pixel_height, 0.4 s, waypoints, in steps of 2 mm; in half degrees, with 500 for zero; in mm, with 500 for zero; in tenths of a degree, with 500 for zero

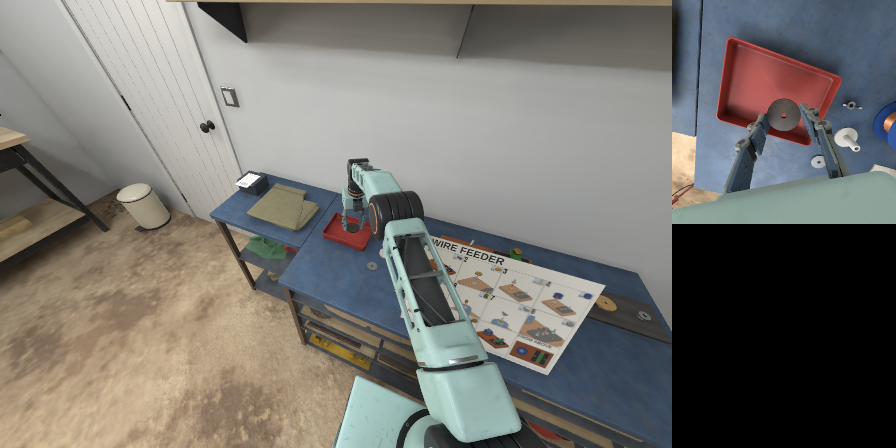R 73 684 668, -1 100 3, 99 0 15, 54. Base. Camera 1543, 0 71 70, 100 0 0

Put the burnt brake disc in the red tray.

R352226425500500500490 B500500500
